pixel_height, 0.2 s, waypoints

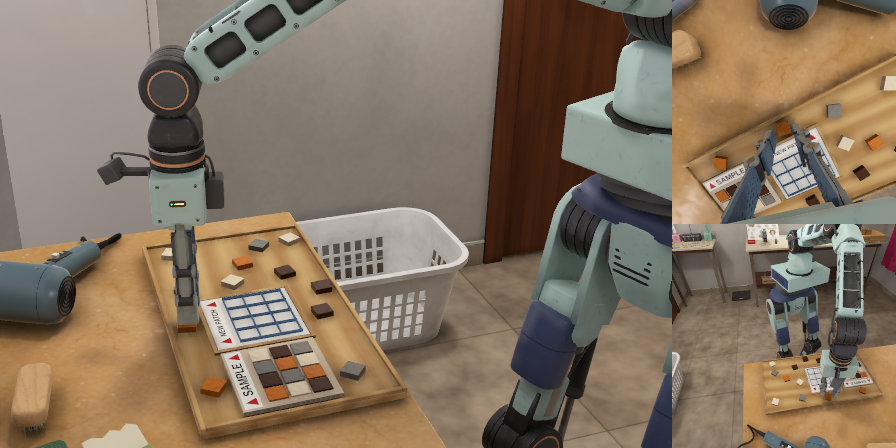R -182 600 1002, 0 100 0, -10 0 99, 30. Base. Camera 653, 0 44 90, 100 0 0

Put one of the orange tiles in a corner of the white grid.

R187306042500500500500
